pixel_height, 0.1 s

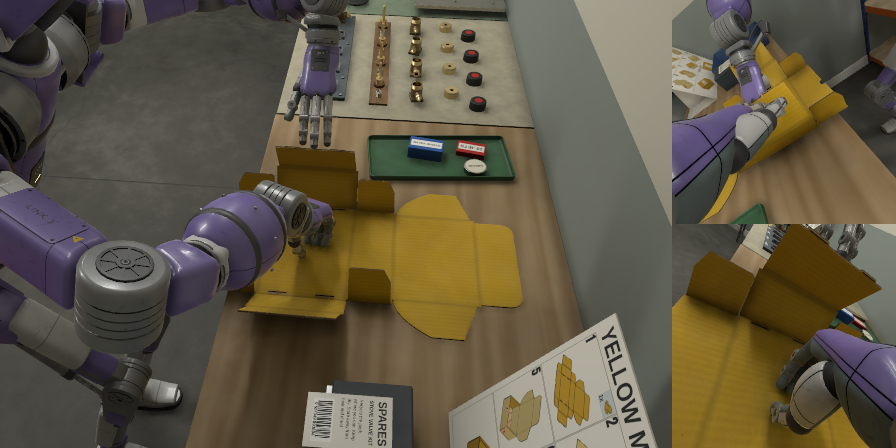R -49 797 730, 0 100 1, 42 -1 91, 18, tips 16 33 122, 21 65 124, 4 66 124, -12 69 122. L -38 682 969, 0 100 10, 6 -10 99, 34, tips 55 -104 75, 27 -144 97, 5 -161 89, -18 -145 97. Base. Camera 813, 1 71 70, 100 -1 0

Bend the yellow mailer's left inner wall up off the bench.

R304251005498500501511t499492502i500505502m500503502r500500500 L312122130499500500499i500501501m499502504r500500501 B500500500
